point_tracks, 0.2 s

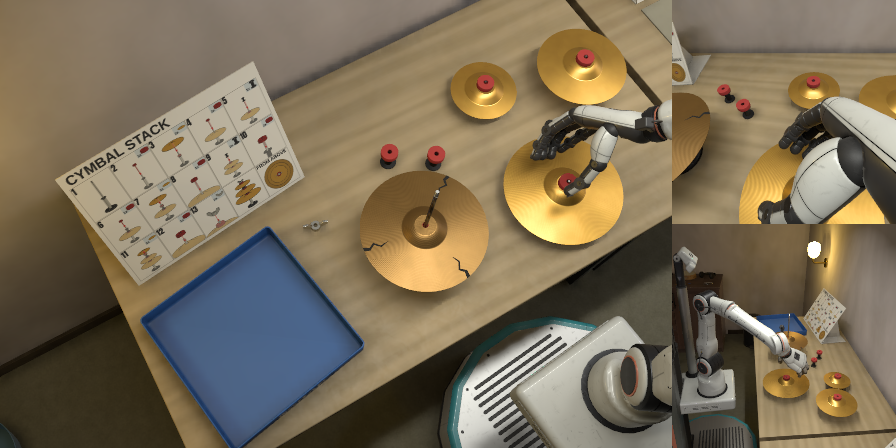R 441 -108 1328, -45 69 57, -40 -72 56, 84, tips 21 15 177, 30 118 178, 6 122 178, -17 121 172, -39 124 156. Camera 1335, 0 -35 -94
0: (595.4, 122.3, 1.260)
1: (571.0, 186.9, 1.299)
2: (540.2, 151.7, 1.357)
3: (0.021, 0.015, 0.177)
4: (0.030, 0.118, 0.178)
5: (0.006, 0.122, 0.178)
6: (-0.017, 0.121, 0.172)
7: (-0.039, 0.124, 0.156)

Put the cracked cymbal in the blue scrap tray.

0: (588.2, 122.3, 1.258)
1: (557.5, 183.2, 1.290)
2: (535.3, 156.3, 1.346)
3: (0.021, 0.025, 0.177)
4: (0.030, 0.106, 0.178)
5: (0.006, 0.110, 0.178)
6: (-0.017, 0.109, 0.172)
7: (-0.039, 0.115, 0.155)
